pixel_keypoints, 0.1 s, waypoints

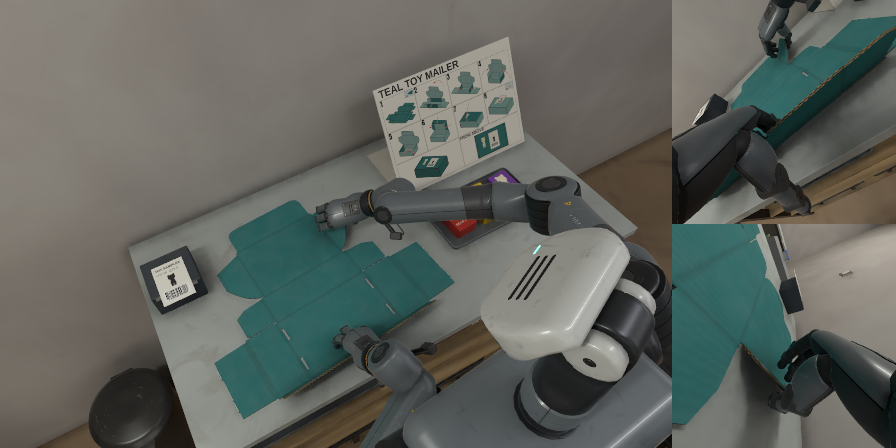R -10 -5 1323, -30 13 95, -94 16 -32, 32, tips 17 19 124, 26 73 125, 6 61 125, -14 60 121. L 63 292 1107, 1 63 78, 53 66 -54, 96, tips 17 13 122, 29 -107 123, 6 -107 124, -18 -107 121. Base. Camera 1074, -7 -61 -79

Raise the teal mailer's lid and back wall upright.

R509485496501492496486497497t500502500i500500500m500495500r501494500 L529663508543736503514673506t500499500i500499500m500507501r500500500 B500500500
